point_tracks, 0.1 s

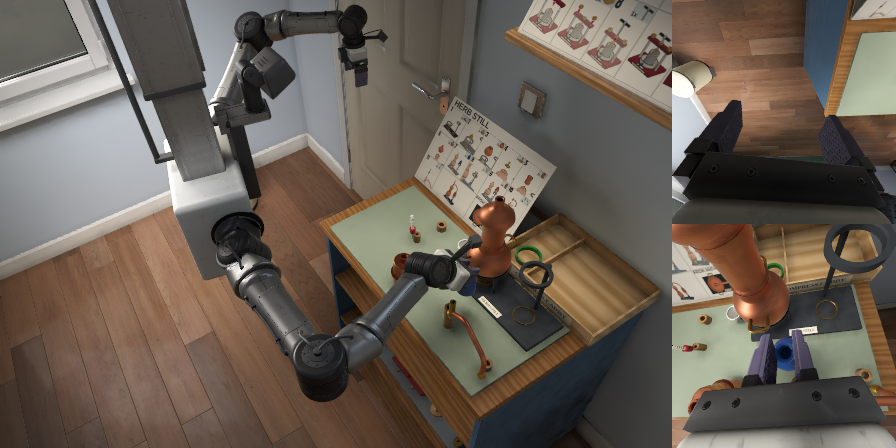R 322 113 1321, 71 7 70, 54 59 -60, 22. L 62 -472 1703, 8 68 73, 30 68 -67, 94. Base. Camera 2115, -8 -68 -73
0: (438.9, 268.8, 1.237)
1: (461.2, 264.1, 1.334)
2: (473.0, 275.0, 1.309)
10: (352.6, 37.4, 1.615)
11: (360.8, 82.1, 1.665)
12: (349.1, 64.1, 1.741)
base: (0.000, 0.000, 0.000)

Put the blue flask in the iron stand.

0: (459.8, 286.6, 1.219)
1: (478.3, 279.3, 1.320)
2: (489.9, 288.4, 1.299)
10: (352.7, 37.2, 1.615)
11: (360.8, 81.9, 1.664)
12: (349.1, 64.0, 1.741)
